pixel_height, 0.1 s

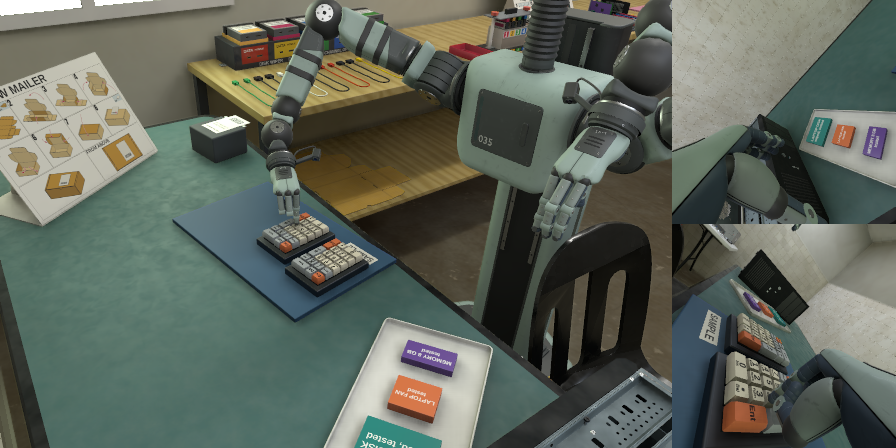R -77 632 983, 13 94 -33, 12 -35 -93, 0, tips 18 37 68, 15 39 104, 5 37 62, -9 33 56. L 302 376 610, 0 100 0, 74 0 67, 81, tips 13 10 103, 18 -89 104, 3 -89 105, -11 -90 102. Base. Camera 686, 1 55 84, 100 -2 0

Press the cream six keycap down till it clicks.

R295226034503501499500t500500500i500501501m500500500r500500500 L559213310500500500500 B500500500
